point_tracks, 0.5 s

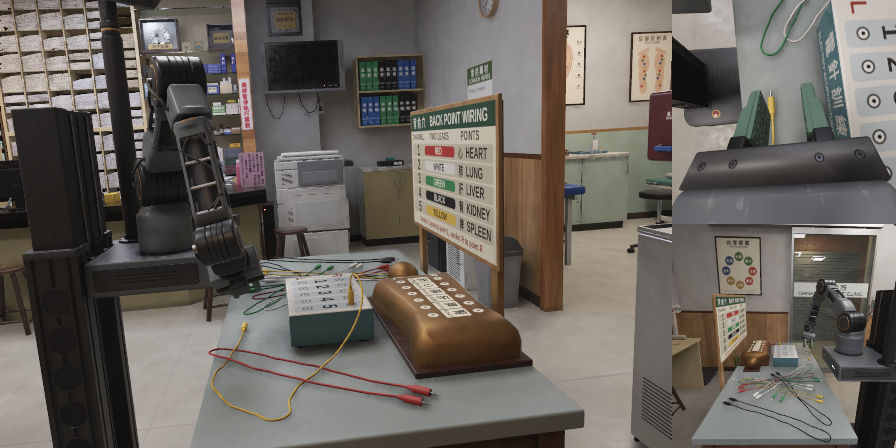R -187 125 1064, 8 49 87, 95 -30 8, 36. Base. Camera 390, -6 -98 -16
0: (228.8, 258.6, 0.960)
1: (231.1, 287.9, 1.062)
2: (257.1, 279.5, 1.067)
base: (0.000, 0.000, 0.000)

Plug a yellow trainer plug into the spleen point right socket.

0: (232.0, 293.6, 0.966)
1: (227.6, 307.5, 1.077)
2: (254.4, 305.4, 1.080)
